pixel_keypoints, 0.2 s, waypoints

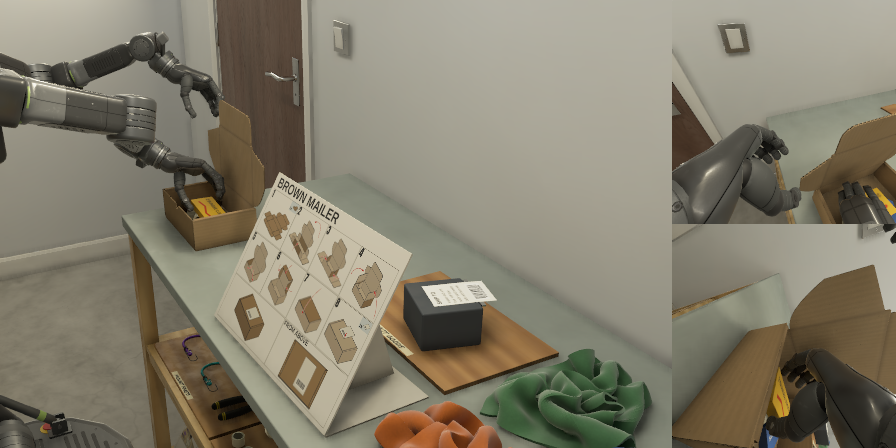R -320 -55 1912, 40 91 -12, 86 -34 37, 60, tips 14 10 124, 21 86 126, 4 83 125, -12 79 122, -28 83 109. L -332 -287 2002, 27 95 -13, -89 19 -42, 50, tips 15 -14 124, 21 -79 125, 4 -80 125, -13 -80 122, -27 -82 109. Base. Camera 1571, -1 -92 -39

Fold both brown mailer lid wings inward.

R348384491349460492382444494t501497500i500501500m500503500r500507500l500504500 L358265500355333499383328501t500500500i500500500r500500500l500500500
